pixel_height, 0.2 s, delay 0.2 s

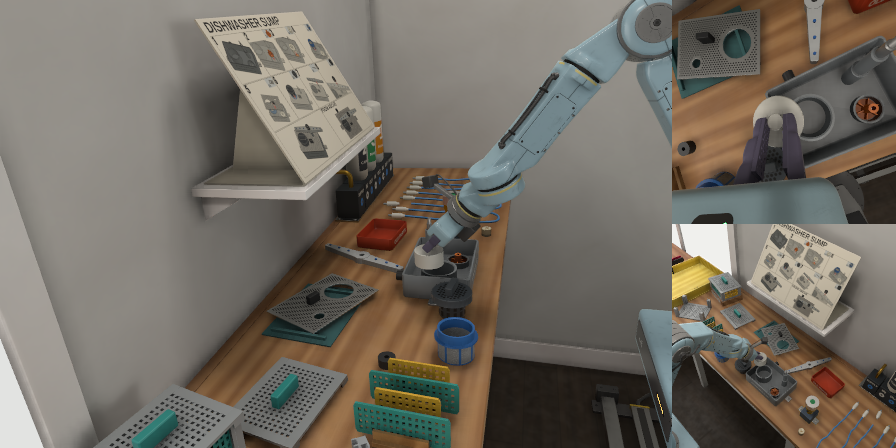R 158 446 964, -54 76 37, 56 0 83, 16. Camera 572, -3 37 93, 100 9 0

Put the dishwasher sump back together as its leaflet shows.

R454228117500500500492
